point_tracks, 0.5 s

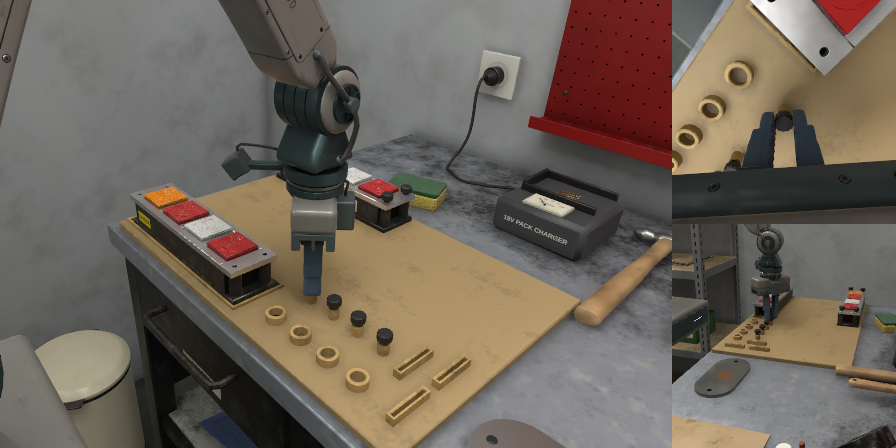R -28 67 649, -4 88 48, -1 -48 88, 16. Base. Camera 415, 5 -88 -48
0: (314.1, 188.1, 0.592)
1: (311.2, 287.0, 0.634)
2: (311.9, 270.3, 0.665)
base: (0.000, 0.000, 0.000)

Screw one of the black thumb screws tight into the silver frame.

0: (310.3, 153.7, 0.576)
1: (308.6, 255.9, 0.620)
2: (307.4, 243.3, 0.645)
